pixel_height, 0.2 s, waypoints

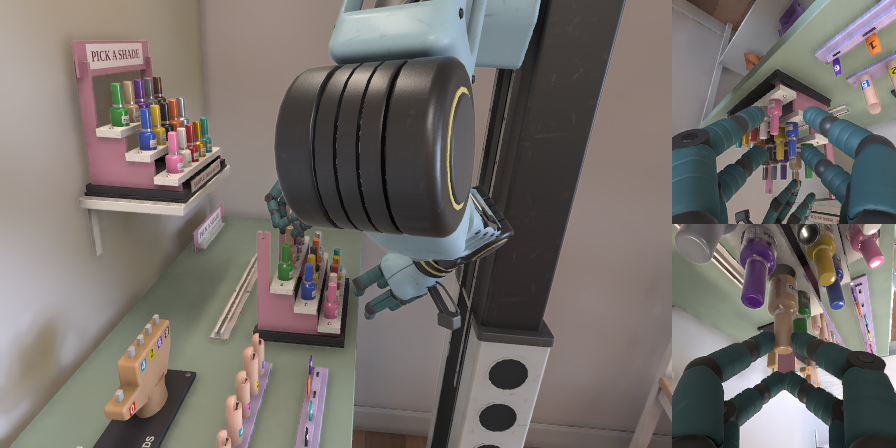R -71 313 755, -33 81 -49, 83 0 -56, 8, tips 18 -12 129, 19 12 130, -19 5 127, -19 -5 127. L 83 358 604, -38 77 52, -81 0 -58, 29, tips 19 22 131, 19 -23 131, -19 -22 131, -19 22 131. Base. Camera 511, 2 37 93, 100 -6 0

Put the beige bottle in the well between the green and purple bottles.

R284225197500500500492t500518491i500470481m500477485r500522485 L377296153500500500501t500500500i500499500r500500500 B500500500
